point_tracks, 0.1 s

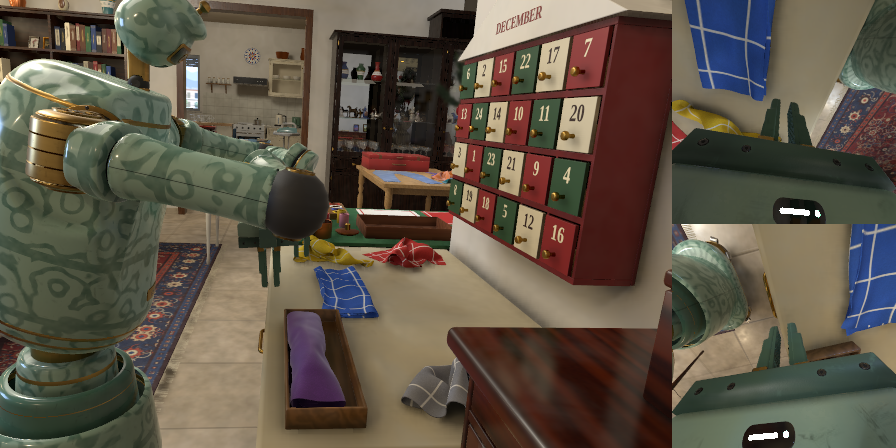R -128 109 943, 2 97 22, 99 -4 11, 12. L -83 64 1144, 0 98 22, -99 3 -10, 12. Base. Camera 1118, 6 -98 -21
0: (266.7, 219.1, 0.916)
1: (261.5, 279.3, 0.941)
2: (277.9, 278.4, 0.944)
10: (299.3, 200.3, 1.118)
11: (293.5, 250.3, 1.143)
12: (307.1, 249.9, 1.146)
base: (0.000, 0.000, 0.000)

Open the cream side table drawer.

0: (266.6, 219.1, 0.916)
1: (261.4, 279.3, 0.941)
2: (277.8, 278.4, 0.944)
10: (305.5, 201.1, 1.114)
11: (299.7, 251.3, 1.138)
12: (313.3, 250.8, 1.141)
base: (-0.014, 0.005, 0.001)
